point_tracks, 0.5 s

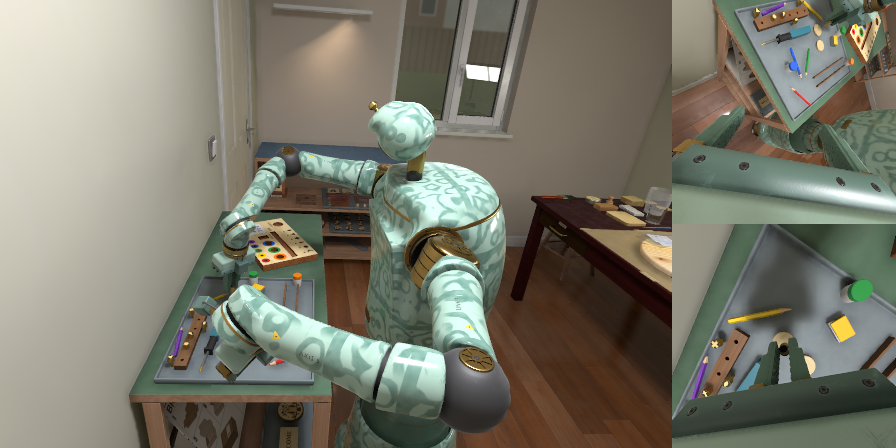R -303 176 1166, -22 82 52, 67 -26 69, 14. L -146 226 727, -13 47 87, 65 -63 43, 105. Base. Camera 735, 6 -91 -41
0: (234.0, 251.5, 1.103)
1: (225.1, 286.3, 1.154)
2: (235.2, 282.0, 1.178)
10: (250.4, 333.2, 0.622)
11: (278.6, 323.0, 0.754)
12: (227.6, 376.2, 0.700)
base: (0.000, 0.000, 0.000)

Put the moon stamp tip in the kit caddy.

0: (262.4, 235.5, 1.198)
1: (254.9, 266.8, 1.258)
2: (264.7, 264.6, 1.274)
10: (250.4, 333.3, 0.622)
11: (278.6, 323.1, 0.754)
12: (227.6, 376.3, 0.699)
